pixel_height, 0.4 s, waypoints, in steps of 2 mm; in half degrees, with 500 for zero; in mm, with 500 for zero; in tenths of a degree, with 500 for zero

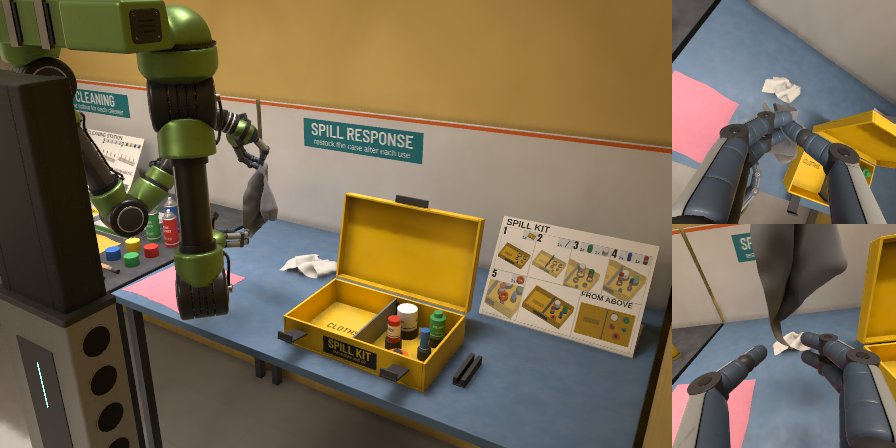R -294 674 1597, 54 20 82, 83 2 -55, 37, tips 0 -27 145, 12 26 146, -12 26 147. L -234 482 1683, 30 85 44, 95 -23 -20, 0, tips 0 7 144, 12 0 145, -12 -3 146. Base. Camera 1736, 0 38 93, 100 1 0

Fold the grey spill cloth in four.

R236232529501499497501i500500500m500500500 L257161627t500483491i500512494m500516492 B500500500
